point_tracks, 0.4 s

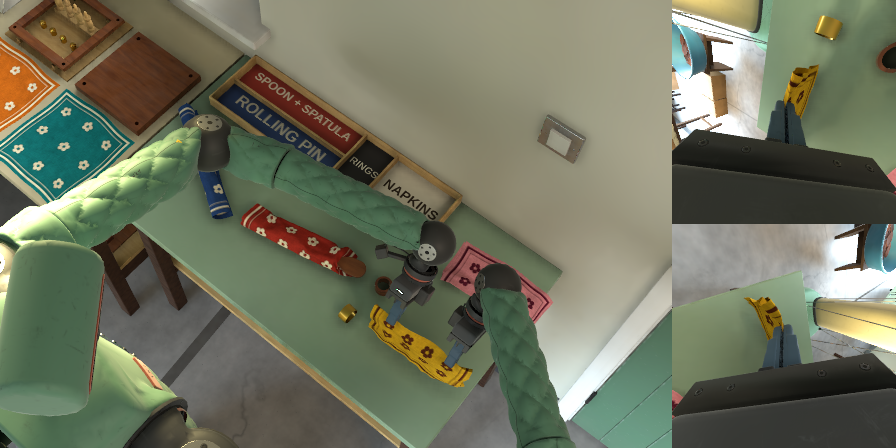R 237 276 1745, -34 76 55, -54 33 -78, 2. L 121 195 1787, -34 76 56, 55 -33 77, 2. Base. Camera 1809, 0 -47 -88
0: (476.8, 317.3, 1.679)
1: (453.5, 356.0, 1.754)
2: (448.9, 360.8, 1.737)
10: (415.1, 274.8, 1.720)
11: (395.4, 314.4, 1.795)
12: (390.2, 318.7, 1.778)
base: (0.000, 0.000, 0.000)

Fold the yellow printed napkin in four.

0: (476.7, 317.8, 1.678)
1: (453.1, 356.6, 1.752)
2: (448.9, 361.0, 1.737)
10: (414.7, 274.8, 1.720)
11: (395.0, 314.2, 1.795)
12: (389.6, 318.7, 1.778)
